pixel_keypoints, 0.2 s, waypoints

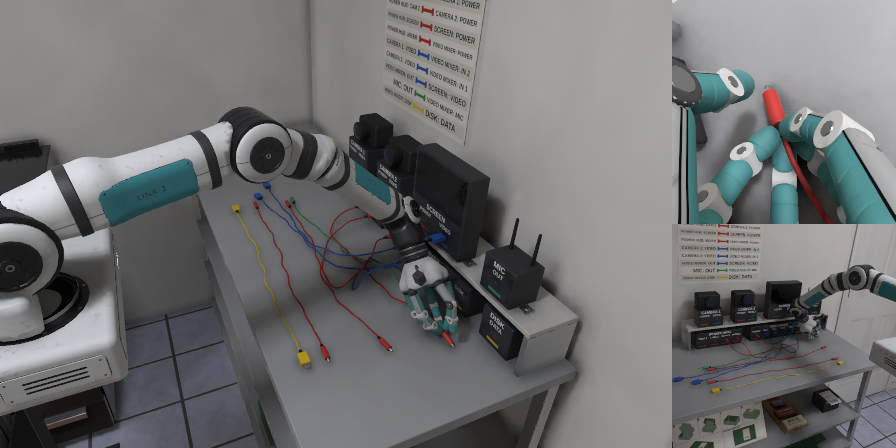R 220 216 1026, 33 94 -8, -37 21 90, 30, tips 0 -44 147, 7 -1 146, 6 11 149, -7 10 148, -10 -2 148. Base. Camera 755, 0 -85 -53

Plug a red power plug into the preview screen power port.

R581563494607642502598643488t500499500i484507488m499496498r502496498l511503493 B500500500
